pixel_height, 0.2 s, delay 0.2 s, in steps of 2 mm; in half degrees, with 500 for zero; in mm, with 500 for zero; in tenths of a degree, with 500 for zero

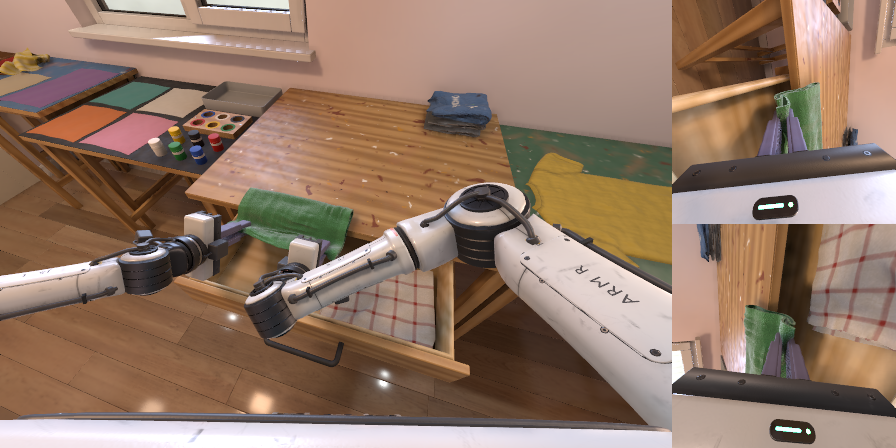R -30 488 327, 23 58 78, -16 82 -55, 8. L -235 487 388, 23 57 78, 16 -82 55, 10. Base. Camera 1304, 0 77 63, 100 0 0

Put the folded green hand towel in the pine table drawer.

R320261393486500504497 L241240394487500504496
